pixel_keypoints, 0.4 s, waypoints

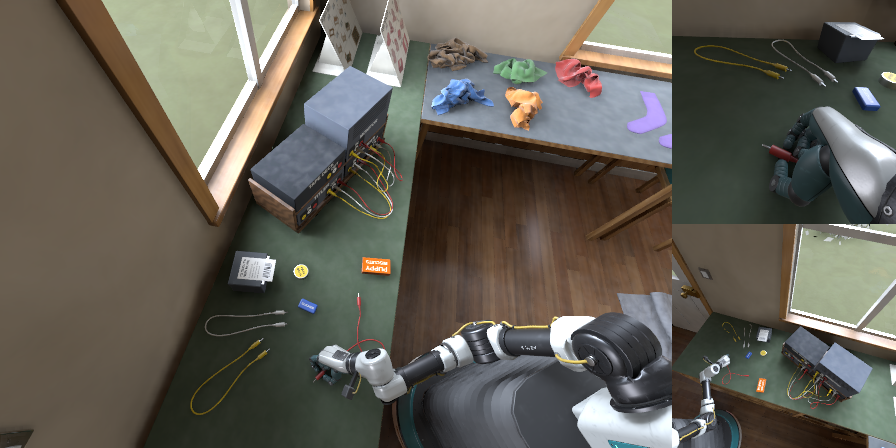R -48 464 951, -36 74 57, -75 -59 29, 8, tips 18 30 106, 18 63 108, 6 43 74, -10 40 66, -21 39 60. Base. Camera 1054, 3 -48 -88

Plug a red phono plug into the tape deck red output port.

R497694502486726504481720501t500503500i501492500m500500500r500500500l500500500 B500500500
